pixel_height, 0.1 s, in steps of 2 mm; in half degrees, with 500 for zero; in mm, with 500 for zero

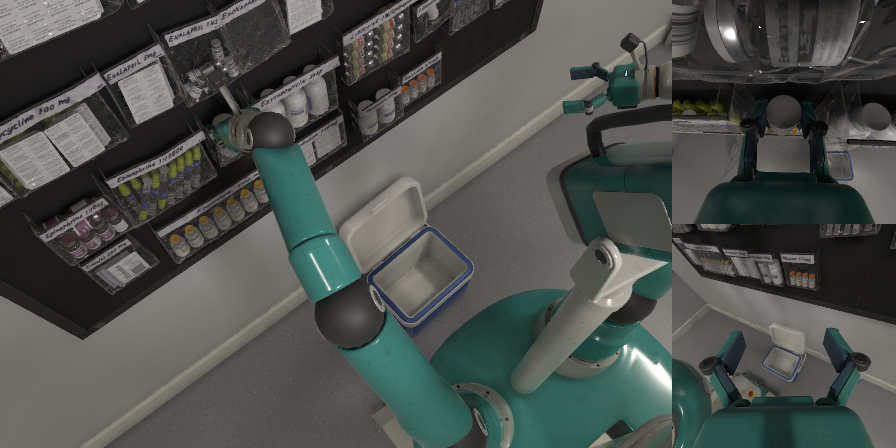R 364 976 773, -89 37 26, 34 19 92, 96. L -298 842 642, -53 62 58, 79 11 60, 40. Camera 1893, -10 89 45, 99 11 0

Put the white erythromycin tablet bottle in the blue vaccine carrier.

R566090459500500500500 L224120534505501504462
